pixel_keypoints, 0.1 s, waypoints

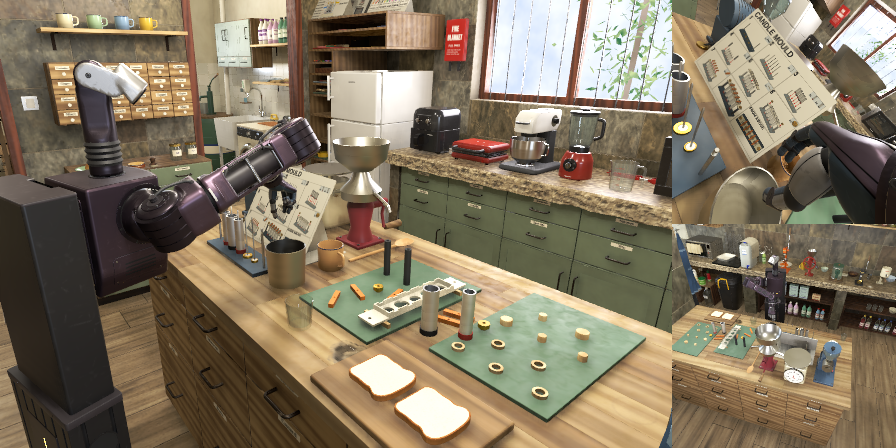R -163 -35 1385, 0 94 33, 50 -28 82, 41, tips 12 13 104, 20 66 105, 5 66 106, -8 34 55, -18 32 50. Base. Camera 1537, -1 -94 -33

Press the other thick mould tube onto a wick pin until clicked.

R443421500437486497451476503t500499500i500500500m500500500r500500499l499500499 B500500500
